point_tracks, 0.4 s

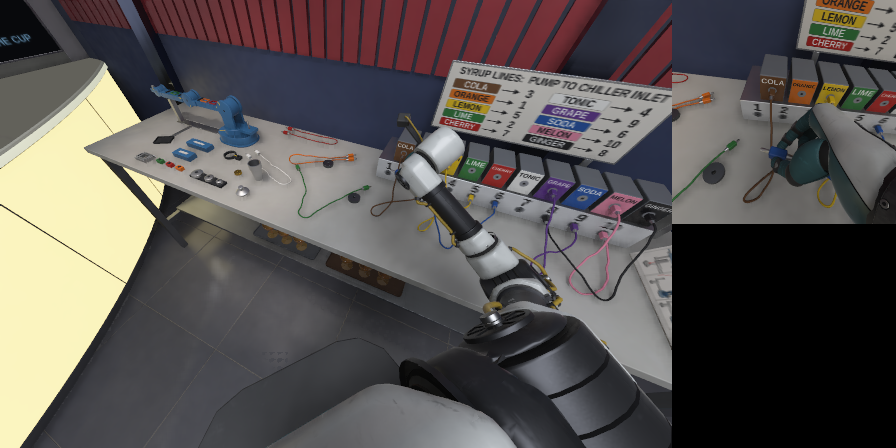R 199 -159 679, -37 32 87, 65 -58 49, 3, tips 15 33 124, 16 57 125, 7 45 62, -10 43 56, -22 42 51. Base. Head -25 48. Camera 600, 1 -64 -76
0: (429.6, 146.0, 0.575)
1: (398.5, 172.5, 0.674)
2: (402.4, 168.9, 0.685)
3: (0.015, 0.033, 0.124)
4: (0.016, 0.057, 0.125)
5: (0.007, 0.045, 0.062)
6: (-0.010, 0.043, 0.056)
7: (-0.022, 0.042, 0.051)
base: (0.000, 0.000, 0.000)
head: (-0.436, 0.838)

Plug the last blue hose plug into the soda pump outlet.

0: (429.6, 145.9, 0.573)
1: (398.7, 172.3, 0.673)
2: (402.1, 169.2, 0.683)
3: (0.017, 0.048, 0.119)
4: (0.019, 0.042, 0.119)
7: (-0.021, 0.042, 0.050)
base: (0.002, -0.003, -0.010)
